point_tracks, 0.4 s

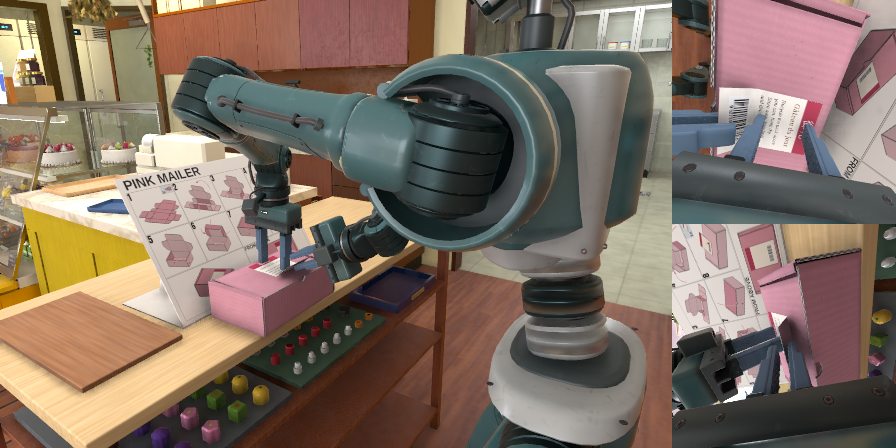R -71 71 907, -75 26 61, 36 93 4, 12. L -126 73 944, -2 95 31, -83 -19 53, 47. Base. Camera 430, -2 -96 -29
0: (345.5, 245.3, 0.835)
1: (295.5, 251.8, 0.907)
2: (301.5, 267.2, 0.908)
10: (271.7, 201.7, 0.906)
11: (260.6, 255.0, 0.961)
12: (285.8, 262.7, 0.926)
base: (0.000, 0.000, 0.000)

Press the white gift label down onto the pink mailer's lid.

0: (361.2, 235.2, 0.823)
1: (310.4, 246.8, 0.896)
2: (317.3, 262.1, 0.895)
10: (271.7, 201.5, 0.906)
11: (260.6, 254.8, 0.961)
12: (285.8, 262.5, 0.925)
